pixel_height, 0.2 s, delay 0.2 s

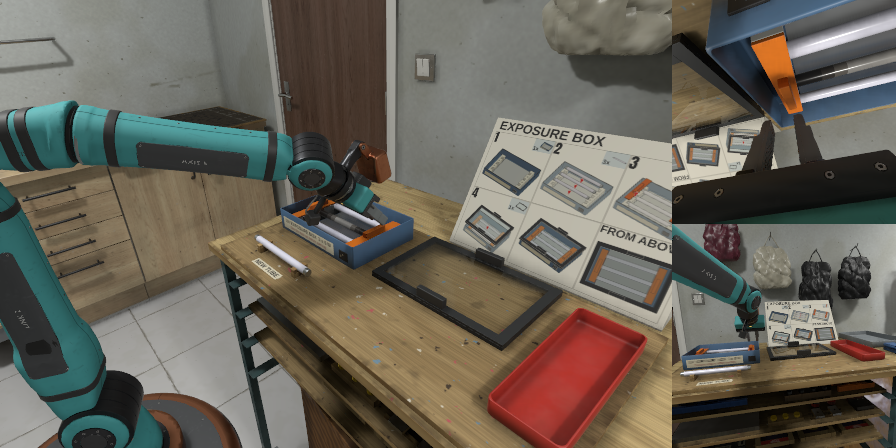R 64 399 801, 56 73 40, -58 1 81, 25. Base. Camera 498, -3 46 89, 100 6 0

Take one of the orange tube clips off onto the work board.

R373214099501493500500
